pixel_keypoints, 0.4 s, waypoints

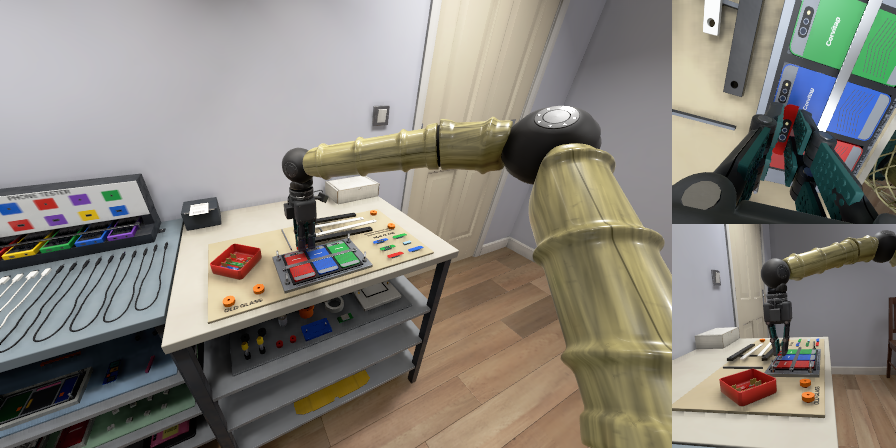R -91 55 732, 0 87 49, 40 45 -80, 13. Camera 475, 0 -87 -50

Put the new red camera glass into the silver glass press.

R453478497456530493457536502
